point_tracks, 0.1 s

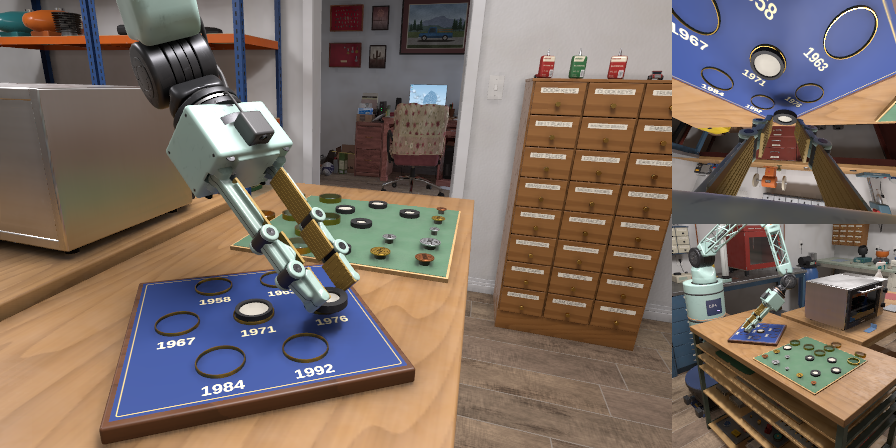R -14 63 492, 58 79 -20, 60 -26 75, 44. Base. Camera 1155, 2 -95 -31
0: (265.9, 197.1, 0.516)
1: (304.8, 287.8, 0.468)
2: (339.6, 268.0, 0.516)
base: (0.000, 0.000, 0.000)

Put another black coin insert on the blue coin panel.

0: (253.6, 210.1, 0.495)
1: (284.1, 308.0, 0.442)
2: (324.4, 289.9, 0.482)
